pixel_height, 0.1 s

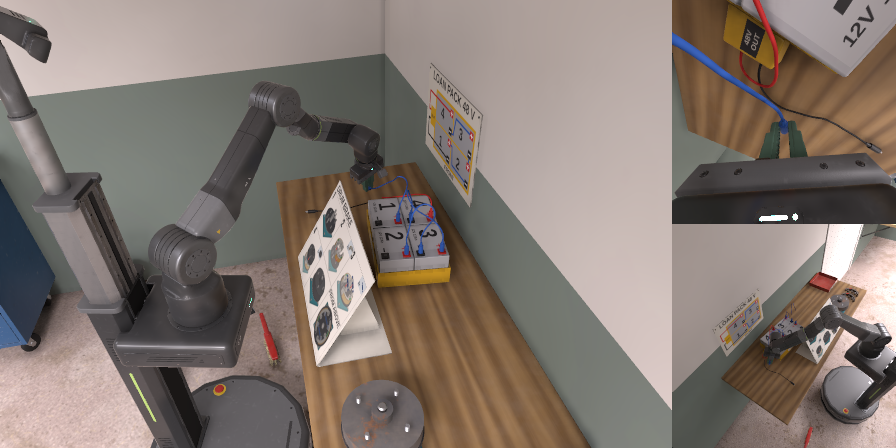R 54 923 1412, 4 95 30, -78 22 -59, 12. Base. Camera 1013, -4 61 79, 100 6 0

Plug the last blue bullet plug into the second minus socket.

R366184113502479496488 B500500500
